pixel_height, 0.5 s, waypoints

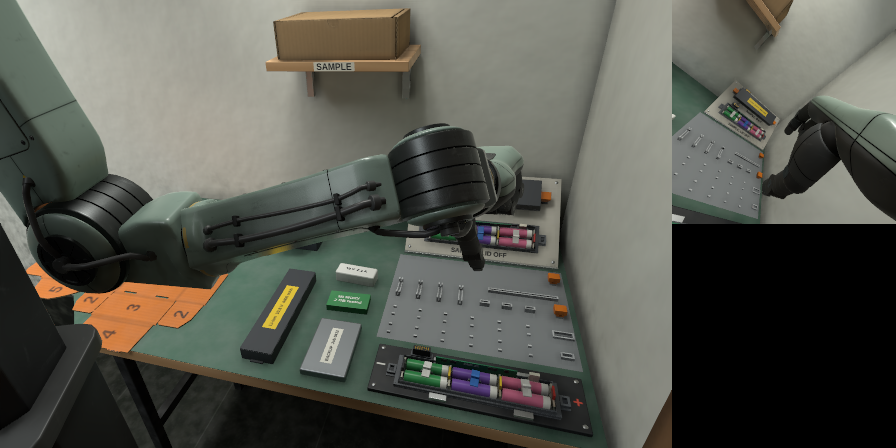R 181 314 502, 34 89 29, 37 -41 83, 60, tips 19 1 149, 19 108 150, 8 53 90, -14 48 80. Base. Camera 578, -3 51 86, 100 6 0

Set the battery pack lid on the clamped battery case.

R391252192484428496490t500507500i500496500m500499500r500500499
